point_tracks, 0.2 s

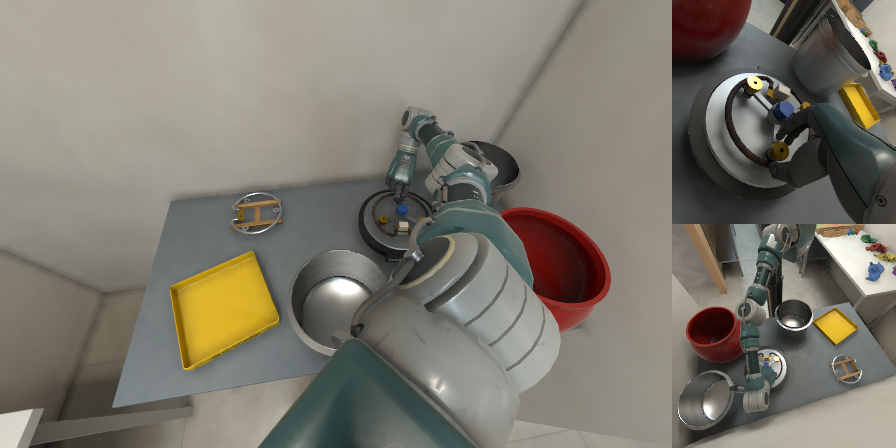R 214 -105 824, 0 55 83, -33 79 -52, 31, tips 15 24 125, 24 70 126, 7 70 125, -10 40 66, -21 39 60. Base. Head -48 56. Camera 732, 0 -56 -83
0: (408.3, 164.3, 0.725)
1: (401.0, 186.0, 0.838)
2: (398.0, 197.1, 0.811)
3: (0.015, 0.024, 0.125)
4: (0.024, 0.070, 0.126)
5: (0.007, 0.070, 0.125)
6: (-0.010, 0.040, 0.066)
7: (-0.021, 0.039, 0.060)
base: (0.000, 0.000, 0.000)
head: (-0.838, 0.976)

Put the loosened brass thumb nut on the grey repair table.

0: (408.0, 164.6, 0.725)
1: (400.5, 187.3, 0.836)
2: (398.1, 196.1, 0.815)
3: (0.015, 0.028, 0.125)
4: (0.024, 0.063, 0.126)
5: (0.007, 0.065, 0.125)
6: (-0.010, 0.040, 0.065)
base: (0.000, 0.000, -0.001)
head: (-0.837, 0.976)
